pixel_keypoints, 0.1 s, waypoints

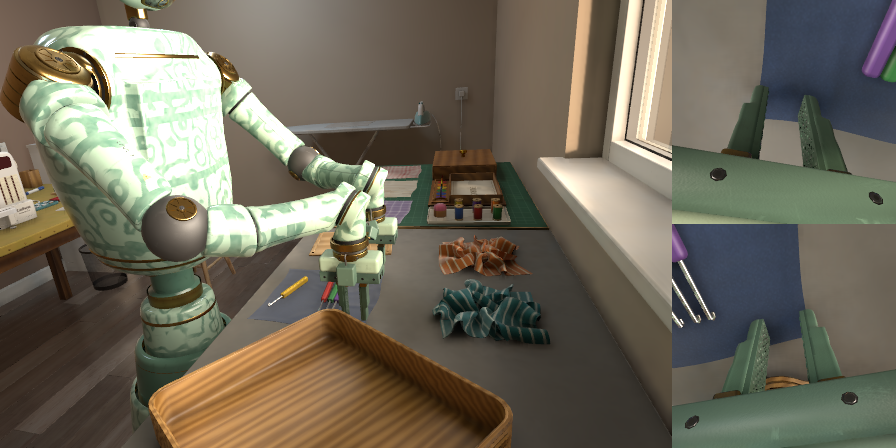R 36 168 829, 8 94 32, 96 1 -29, 26. L 87 104 1001, 8 94 34, -96 -2 27, 26. Base. Camera 454, -8 -94 -33

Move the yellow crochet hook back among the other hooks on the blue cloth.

R513542500506627500530630500 L531484498525557497544559497 B500500500
